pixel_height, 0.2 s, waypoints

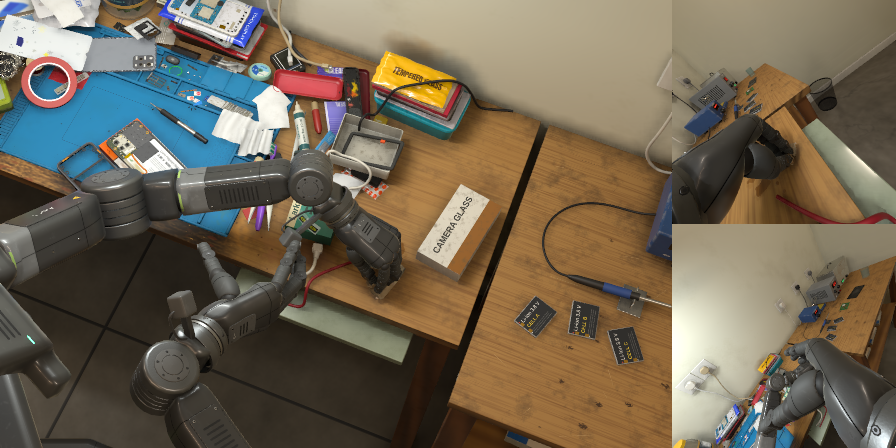R -48 1311 618, -7 33 94, 100 8 4, 96, tips 15 -12 123, 21 106 124, 4 106 125, -13 107 122, -28 104 102. L 144 1670 736, 15 97 -20, -86 23 47, 0, tips 14 -45 123, 21 -55 126, 4 -51 125, -12 -46 122, -28 -49 109. Camera 1685, 4 89 45, 100 -5 0

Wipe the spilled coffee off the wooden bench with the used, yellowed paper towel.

R249250373 L373279012500500500500t503486494i499513495m500504498r500500500l500500500
